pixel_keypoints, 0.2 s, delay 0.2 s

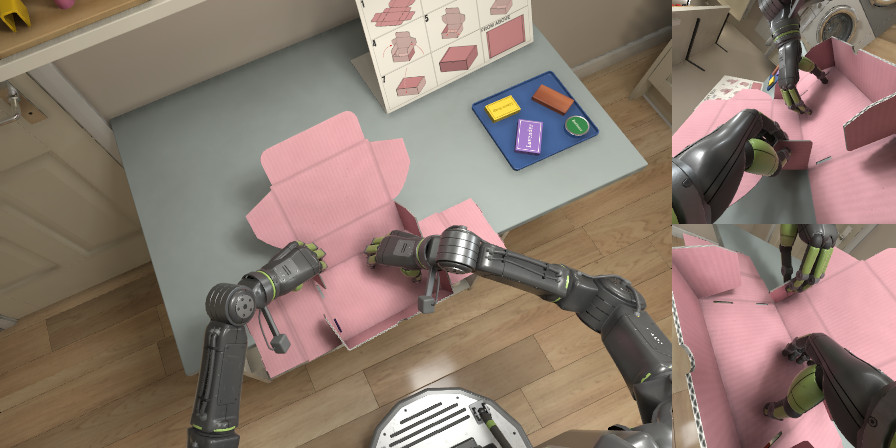R 121 97 1034, 8 38 92, -92 -34 21, 79, tips 15 -2 124, 21 93 126, 5 92 125, -12 94 122, -28 93 108. L -48 96 990, 19 10 98, -77 64 8, 0, tips 15 -46 120, 21 -57 124, 3 -58 125, -13 -60 122, -28 -56 110. Base. Camera 1867, -9 -38 -92

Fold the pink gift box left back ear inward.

R558543516576582514539561513t500508501i500499500m498505502r500500499l500502500 L475607500477586502485578501t505472484i499520490m501511494r501506497l500500500 B500500500
